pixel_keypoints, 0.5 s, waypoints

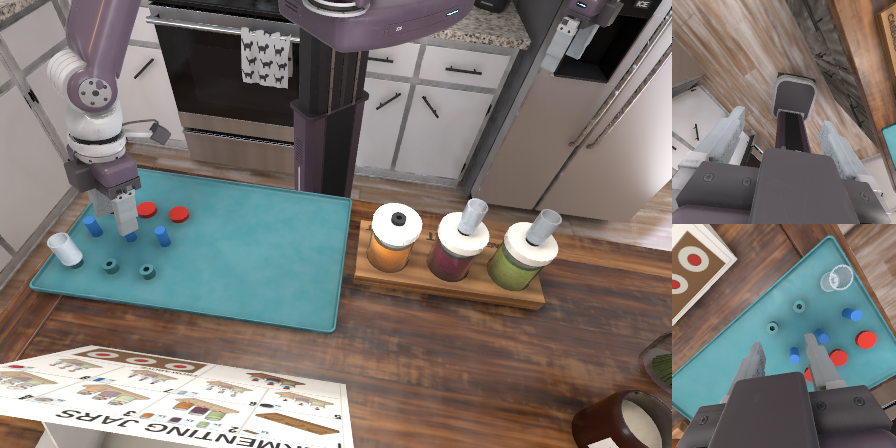R -360 -12 626, -19 75 63, -81 -48 33, 52. L 465 -342 782, -8 64 76, -77 45 -45, 94. Base. Camera 641, 8 -64 -76

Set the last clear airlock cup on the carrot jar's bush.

R194418530220526523207486535 L759155500 B500500500
